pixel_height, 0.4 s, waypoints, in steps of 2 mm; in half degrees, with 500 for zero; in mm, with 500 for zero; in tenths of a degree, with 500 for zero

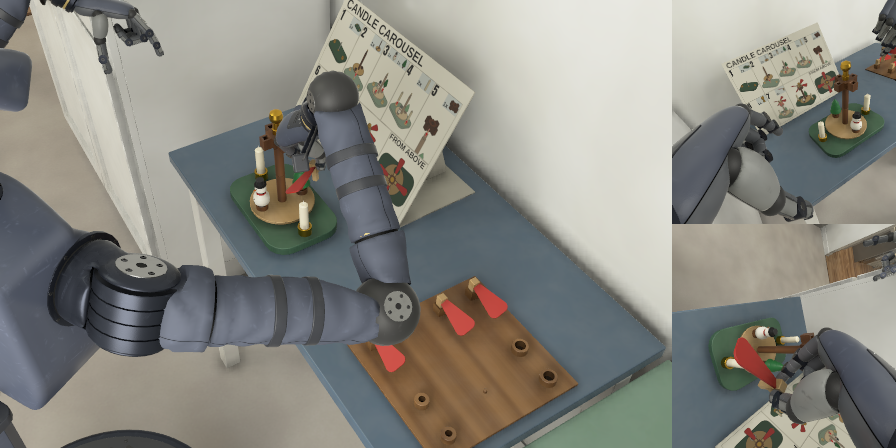R -43 853 994, 32 91 27, -87 16 47, 1, tips 15 35 124, 16 58 126, 7 45 63, -10 43 56, -22 42 51. L -385 807 1244, 28 90 -34, -94 17 -31, 59, tips 15 3 125, 15 -97 125, 6 -44 74, -10 -40 66, -22 -39 60. Base. Camera 1838, 0 71 71, 100 1 0

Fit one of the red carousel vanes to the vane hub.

R270114510500551501499t501512496i502488496m500500500r500499500l501500500 L132057515500500500501t500500500m500500500r500500500l500500500 B500500500
